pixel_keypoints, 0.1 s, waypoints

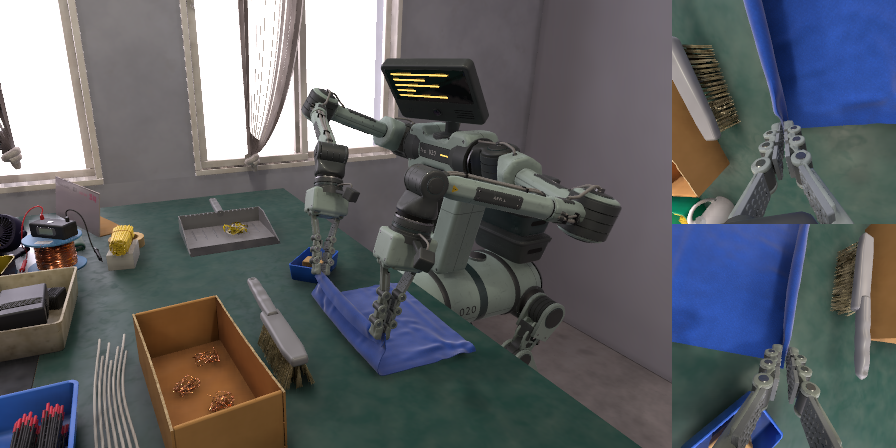R -31 88 1007, -8 98 -17, -89 -15 -44, 8. L 74 167 782, -26 95 20, 89 15 44, 2. Camera 1244, 0 -95 -32

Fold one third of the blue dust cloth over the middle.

R496485510497568509487567512 L575559514559660513550659516
